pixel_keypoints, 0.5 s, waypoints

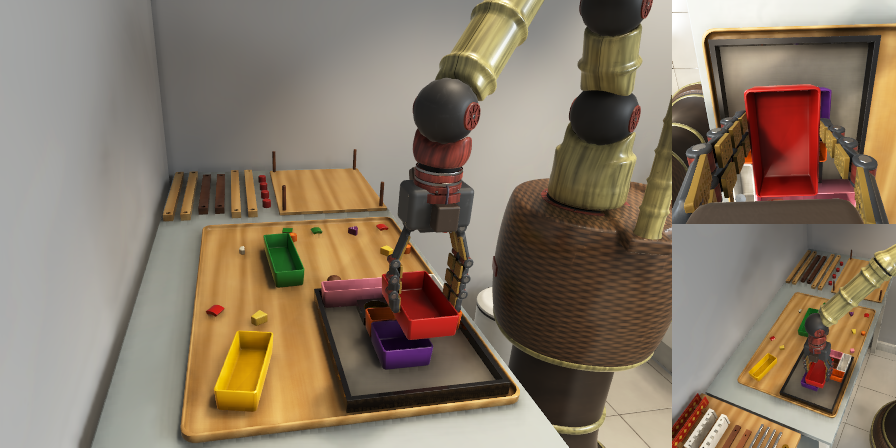R 132 109 778, -3 92 40, -98 5 -20, 77. Base. Camera 1379, 3 -92 -39

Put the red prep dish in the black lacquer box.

R641529461659636461600644465 B500500500
